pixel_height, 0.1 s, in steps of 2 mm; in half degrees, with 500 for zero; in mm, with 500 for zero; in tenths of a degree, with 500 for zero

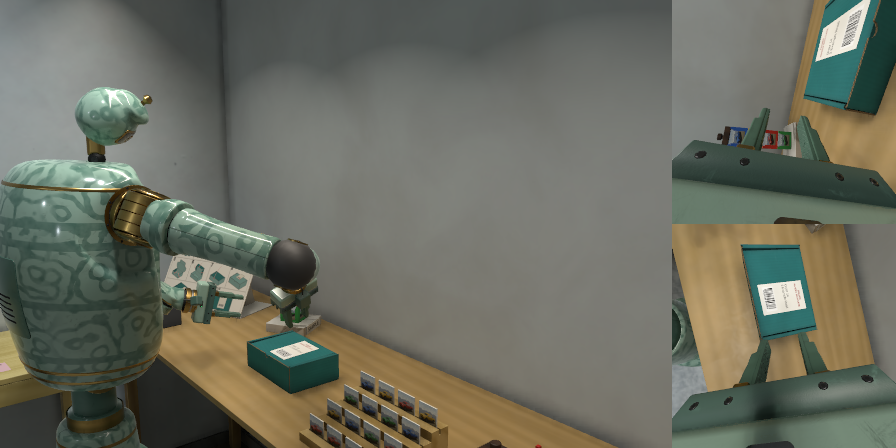R -104 492 1477, 1 85 53, 76 -35 54, 40. L -287 525 1684, 91 22 34, -19 97 -12, 40. Base. Camera 1459, 0 17 99, 100 1 0

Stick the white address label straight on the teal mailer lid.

R296316484500500500500 L237305466500500500500 B500500500
